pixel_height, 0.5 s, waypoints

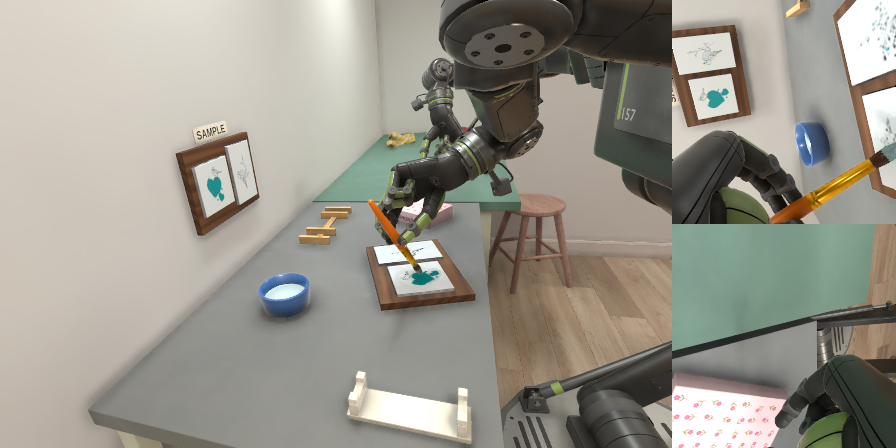R 208 223 891, -59 58 -56, 72 70 -3, 8, tips 15 30 125, 16 63 125, 7 44 75, -10 40 66, -22 39 59. L 65 225 490, -53 57 -63, 77 0 -64, 8, tips 15 -34 125, 23 -57 125, 6 -58 126, -10 -43 56, -22 -42 51. Base. Camera 341, -4 38 93, 99 11 0

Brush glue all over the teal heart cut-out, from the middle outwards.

R429161119500500500500t500500500i500500500m500500500r500500500l500500500 L383243115500500500492t502483494i498509496m500506496r500500500l500500500 B500500500
